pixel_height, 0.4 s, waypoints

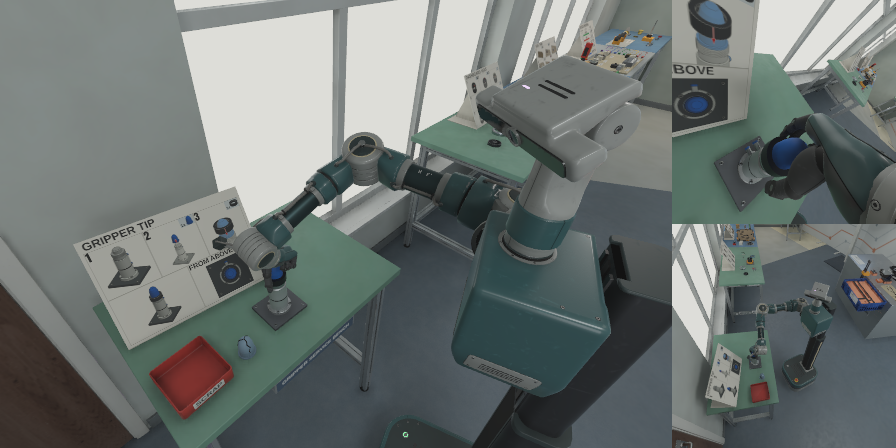R -149 708 651, 0 100 -1, 28 1 96, 67, tips 15 4 124, 23 86 126, 6 86 126, -10 41 58, -22 41 52. Base. Camera 844, 1 63 78, 100 -1 0

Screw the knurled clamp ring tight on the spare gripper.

R275274136500390500502t500500500i500503500m501503500r500499506l502498506 B500500500
